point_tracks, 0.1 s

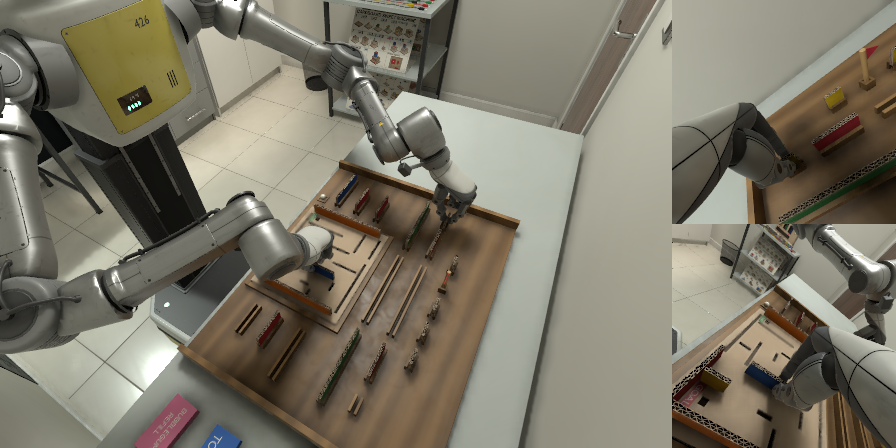R -50 88 781, 6 62 78, 50 -70 51, 0, tips 17 42 134, 18 59 135, 7 49 68, -11 47 60. L 271 -16 864, 3 66 75, -87 -36 35, 0, tips 17 -42 134, 18 -59 135, 7 -49 68, -11 -47 60. Base. Camera 698, -3 -65 -76
0: (305.3, 230.3, 0.687)
1: (309.6, 266.8, 0.776)
2: (314.4, 259.9, 0.786)
3: (0.017, 0.042, 0.134)
4: (0.018, 0.059, 0.135)
5: (0.007, 0.049, 0.068)
6: (-0.011, 0.047, 0.060)
10: (458.2, 179.4, 0.774)
11: (442.8, 215.1, 0.868)
12: (450.9, 218.0, 0.861)
13: (0.017, -0.042, 0.134)
14: (0.018, -0.059, 0.135)
15: (0.007, -0.049, 0.068)
16: (-0.011, -0.047, 0.060)
base: (0.000, 0.000, 0.000)

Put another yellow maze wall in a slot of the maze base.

0: (305.3, 230.5, 0.687)
1: (309.5, 267.0, 0.776)
2: (314.3, 260.0, 0.786)
3: (0.017, 0.046, 0.133)
4: (0.018, 0.056, 0.134)
5: (0.007, 0.049, 0.067)
10: (458.5, 176.3, 0.767)
11: (443.0, 212.6, 0.861)
12: (451.1, 215.5, 0.854)
13: (0.018, -0.054, 0.130)
14: (0.020, -0.047, 0.131)
16: (-0.011, -0.046, 0.060)
